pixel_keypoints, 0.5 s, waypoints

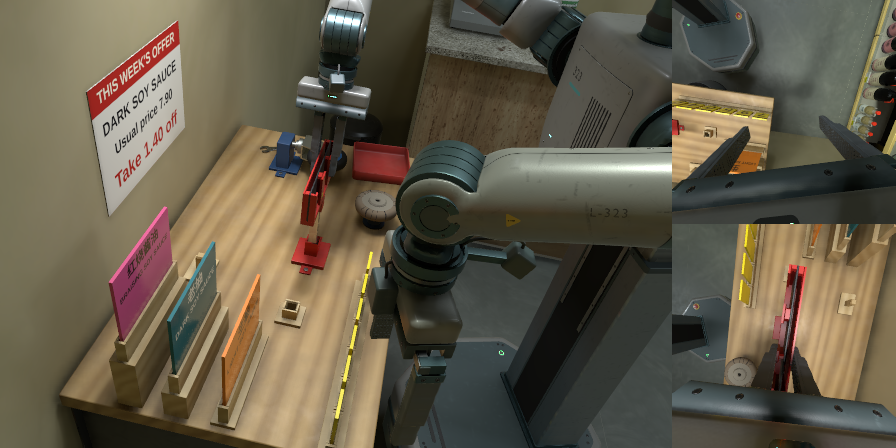R -24 -111 1098, -14 85 51, -98 -21 7, 24. L 63 173 631, -11 77 63, 11 64 -76, 128. Camera 804, 11 -77 -62

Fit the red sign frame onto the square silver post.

R495339509492425509482422508 L575619500567818500543651500
